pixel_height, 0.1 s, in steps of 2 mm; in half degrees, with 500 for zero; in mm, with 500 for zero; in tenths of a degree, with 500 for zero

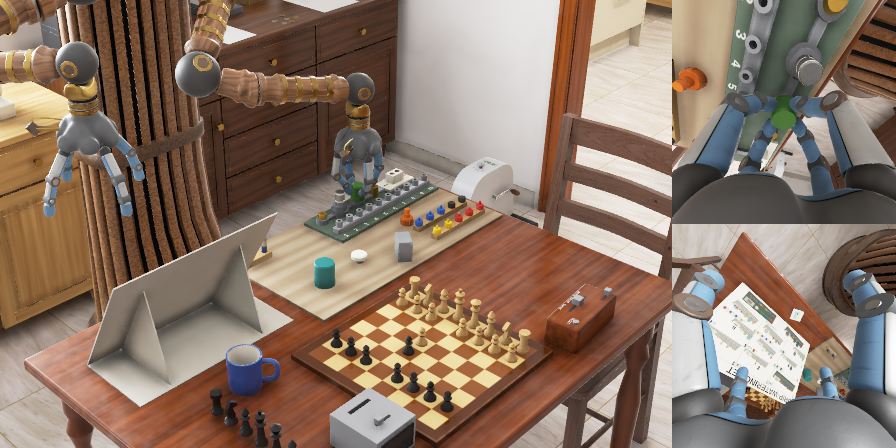R -509 953 1826, 0 100 0, 70 0 72, 195, tips 0 -110 179, 109 0 179, 0 109 179, -109 0 179. L 51 1220 2351, 0 100 1, -90 0 -43, 30, tips 0 24 178, 24 -2 178, 0 -25 179, -25 1 178. Base. Camera 2042, 0 49 87, 100 1 0

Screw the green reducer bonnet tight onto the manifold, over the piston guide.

R095190545500500500500t500500500i500500500m500500500r500500500 L357186412499557500485t500475486i466504478m500535478r534498478 B500500500
